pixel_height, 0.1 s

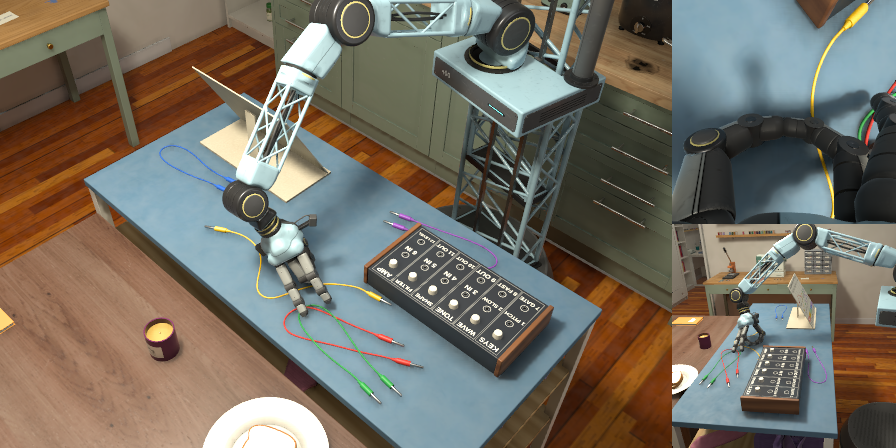R -63 1315 1161, 52 85 -1, 9 -7 -99, 0, tips 0 -11 156, 30 105 170, 0 5 159, -30 121 161. Base. Camera 1325, 0 70 71, 100 0 0

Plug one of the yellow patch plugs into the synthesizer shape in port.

R309271008503501500500t500522484i500493504m500466471r500491507 B500500500
